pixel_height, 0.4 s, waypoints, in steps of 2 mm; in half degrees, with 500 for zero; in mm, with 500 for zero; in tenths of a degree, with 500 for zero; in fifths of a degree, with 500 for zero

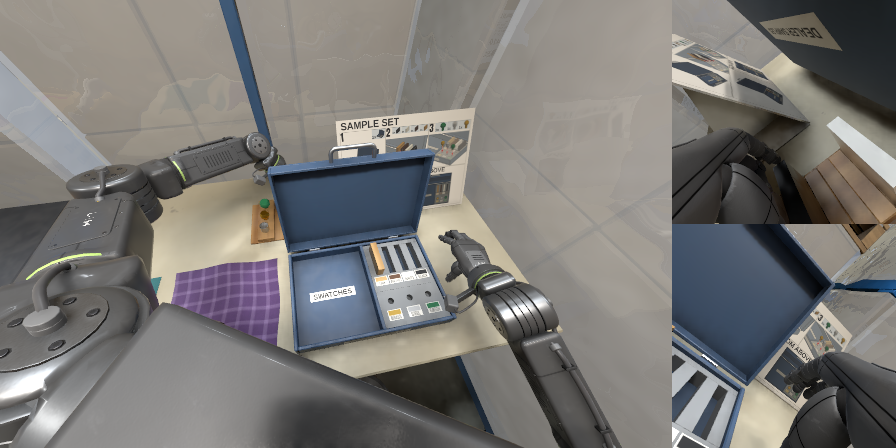R 262 475 252, 1 92 39, -1 -39 92, 81, tips 13 -10 103, 18 89 104, 3 90 105, -11 90 102, -24 88 86. L -113 522 486, 2 99 -11, -98 0 -18, 60, tips 12 10 103, 13 -88 104, 5 -37 62, -8 -33 55, -18 -33 50. Base. Head 19 53. Camera 1413, 0 80 59, 100 0 0

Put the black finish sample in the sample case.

R445257469t500500500r500500500l500500500 L300199441500500500496t500494501i500499500m500500500r500500500l500500500 B500500500
